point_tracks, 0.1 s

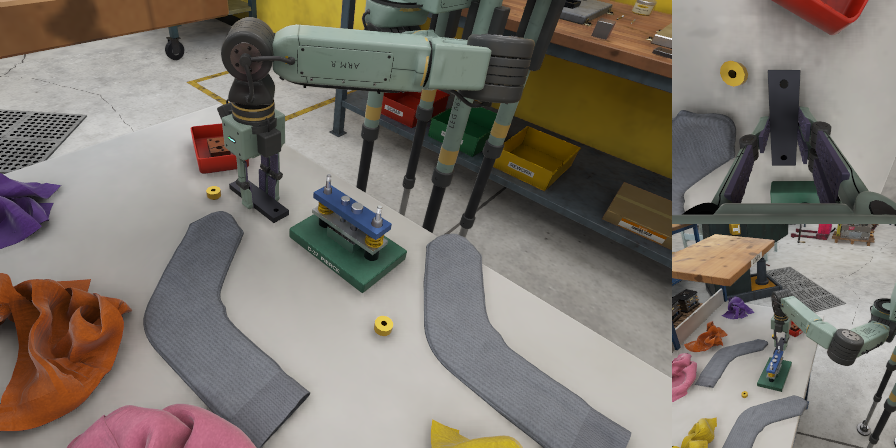R -136 -55 747, -7 75 66, 70 -43 57, 34. Base. Camera 480, 7 -75 -66
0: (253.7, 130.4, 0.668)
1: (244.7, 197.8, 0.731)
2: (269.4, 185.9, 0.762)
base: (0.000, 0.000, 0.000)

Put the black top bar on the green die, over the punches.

0: (253.4, 124.7, 0.661)
1: (246.8, 191.9, 0.728)
2: (266.9, 182.5, 0.752)
